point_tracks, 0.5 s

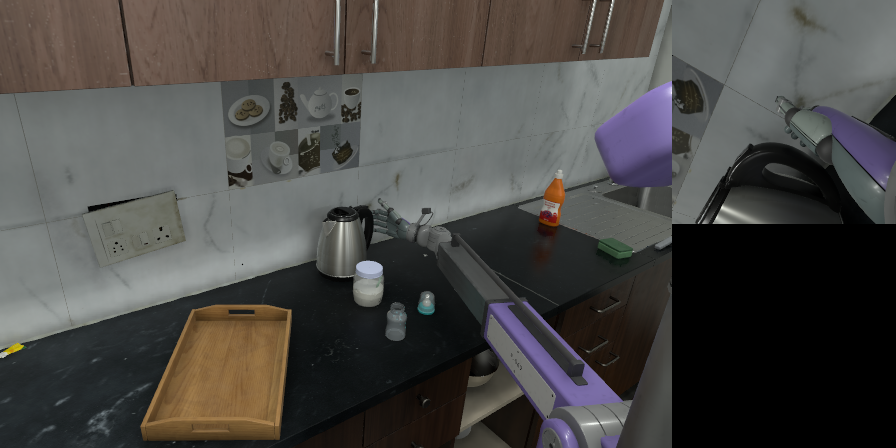R 110 -18 1547, -98 -9 -18, -14 -32 94, 0, tips 64 95 79, 23 89 110, 5 93 116, -14 87 111, -33 76 96. Camera 763, 2 -91 -41
0: (404.0, 220.8, 1.569)
1: (369.5, 218.4, 1.538)
2: (368.2, 216.5, 1.557)
3: (0.064, 0.095, 0.079)
4: (0.023, 0.089, 0.110)
5: (0.005, 0.093, 0.116)
6: (-0.014, 0.087, 0.111)
7: (-0.033, 0.076, 0.096)

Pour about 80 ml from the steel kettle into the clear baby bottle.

0: (403.7, 222.4, 1.571)
1: (369.3, 219.7, 1.540)
2: (368.0, 217.8, 1.559)
4: (0.023, 0.088, 0.110)
5: (0.004, 0.093, 0.116)
6: (-0.013, 0.087, 0.110)
